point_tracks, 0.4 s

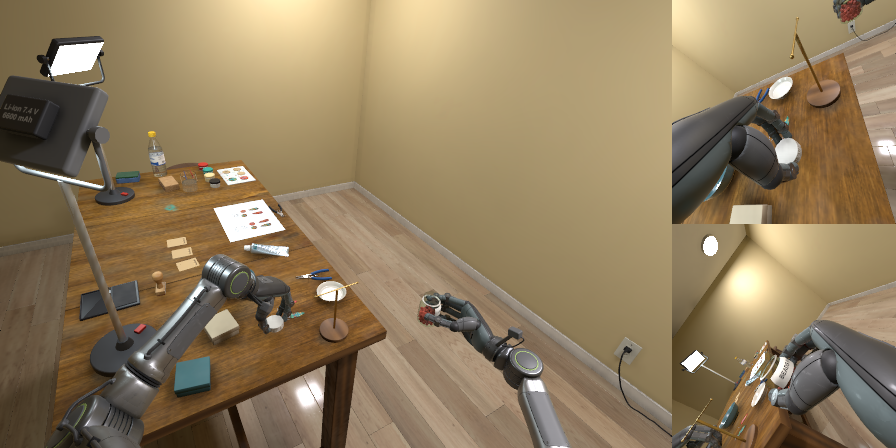R 258 228 948, -96 -19 20, 27 -49 83, 48, tips 17 23 148, 24 88 149, 5 88 149, -15 88 145, -33 85 130. L -159 251 911, -5 85 52, -55 41 -73, 38, tips 18 -26 148, 29 -81 149, 8 -83 149, -11 -48 72, -25 -48 65. Camera 747, 6 -85 -52
0: (476.9, 318.3, 0.924)
1: (429.9, 316.4, 0.920)
2: (431.1, 299.1, 0.976)
3: (0.017, 0.023, 0.148)
4: (0.024, 0.088, 0.149)
5: (0.005, 0.088, 0.149)
6: (-0.015, 0.088, 0.145)
7: (-0.033, 0.085, 0.130)
10: (271.8, 284.7, 0.849)
11: (265.9, 326.9, 0.890)
12: (281.1, 313.2, 0.932)
13: (0.018, -0.026, 0.148)
14: (0.029, -0.081, 0.149)
15: (0.008, -0.083, 0.149)
16: (-0.011, -0.048, 0.072)
17: (-0.025, -0.048, 0.065)

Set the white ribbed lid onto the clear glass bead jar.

0: (476.9, 318.2, 0.924)
1: (430.1, 314.3, 0.927)
2: (431.0, 300.8, 0.971)
3: (0.018, 0.058, 0.138)
4: (0.024, 0.069, 0.144)
5: (0.005, 0.077, 0.146)
6: (-0.014, 0.083, 0.144)
7: (-0.033, 0.084, 0.130)
10: (286.3, 240.8, 0.868)
11: (282.5, 282.9, 0.914)
12: (291.8, 273.7, 0.948)
13: (0.021, -0.060, 0.138)
14: (0.026, -0.065, 0.144)
15: (0.007, -0.066, 0.143)
16: (-0.012, -0.049, 0.068)
17: (-0.025, -0.048, 0.062)
